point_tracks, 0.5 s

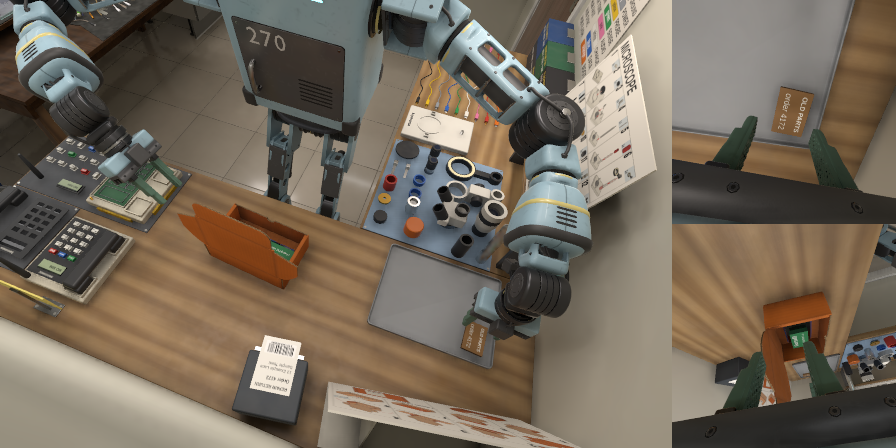R -370 -74 778, 52 65 56, 41 -76 51, 43. L 313 219 754, -8 52 85, 91 39 -16, 58. Base. Camera 1612, 7 -53 -85
0: (120.0, 147.3, 0.711)
1: (157.2, 199.7, 0.762)
2: (175.8, 179.3, 0.794)
10: (510.1, 308.1, 0.652)
11: (499.9, 334.2, 0.748)
12: (464.1, 318.1, 0.760)
base: (0.000, 0.000, 0.000)

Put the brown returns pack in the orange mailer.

0: (119.9, 147.3, 0.711)
1: (157.1, 199.7, 0.762)
2: (175.7, 179.3, 0.794)
10: (511.5, 312.6, 0.661)
11: (501.9, 338.1, 0.756)
12: (466.3, 322.3, 0.769)
